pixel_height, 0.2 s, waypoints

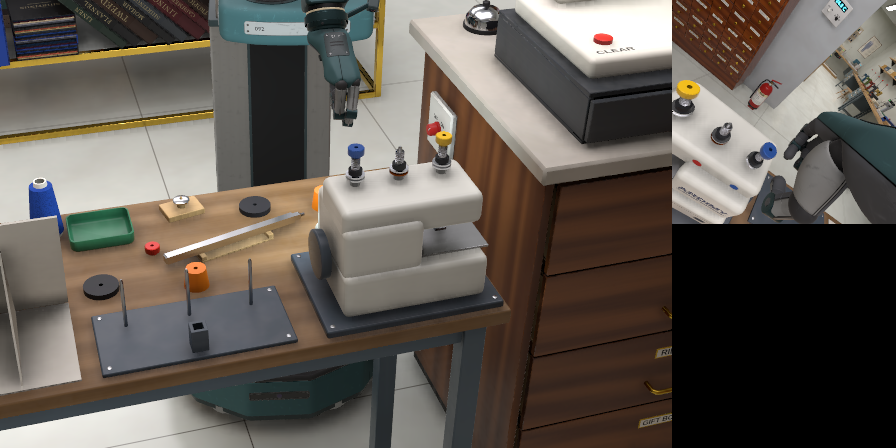R 25 795 1466, -1 100 0, 21 1 -98, 15, tips 17 26 106, 17 67 107, 7 44 74. Camera 1090, 1 56 83, 100 -2 0

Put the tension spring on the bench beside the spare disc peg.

R396135276499492499499t500501500i500501500m500499500
